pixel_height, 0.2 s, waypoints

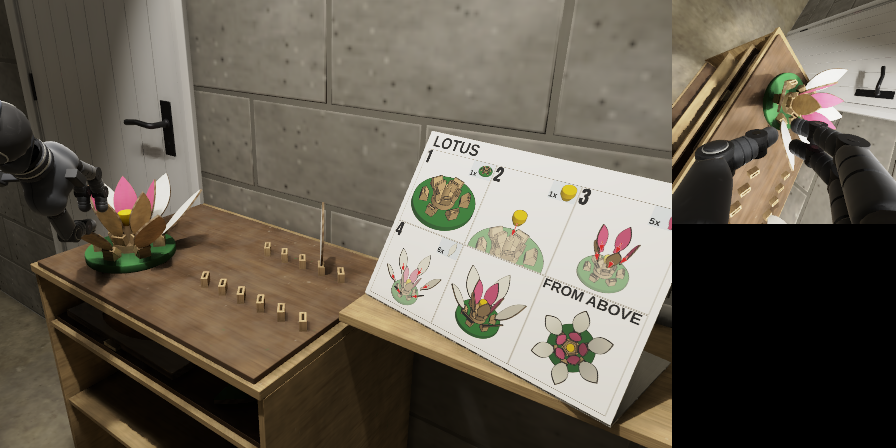R -421 341 871, 2 70 72, 2 -72 70, 14, tips 0 -19 177, 15 18 178, -15 17 178. Base. Camera 511, 0 38 93, 100 -1 0

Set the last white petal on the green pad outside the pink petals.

R124209177498476485501t500500500i500500500m500500500 B500500500
